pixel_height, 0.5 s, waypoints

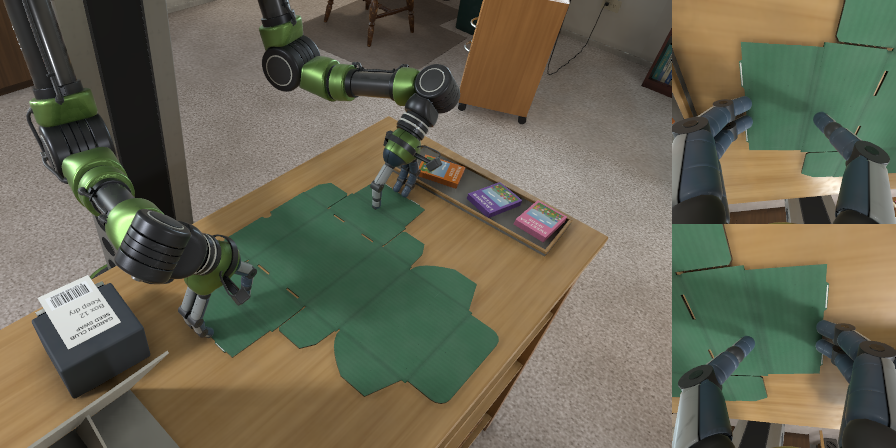R -118 723 551, 9 99 8, -68 13 -73, 68, tips 0 -42 145, 12 43 147, -12 43 146. L 177 723 869, -8 99 -9, -68 -12 -73, 68, tips 0 42 146, 12 -43 147, -12 -43 146. Base. Camera 746, 6 68 73, 100 -9 0

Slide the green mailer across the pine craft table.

R219305019502500500485t500500500i500489499m500490500 L382193020499500502485t500500500i500512499m500512499 B500500500
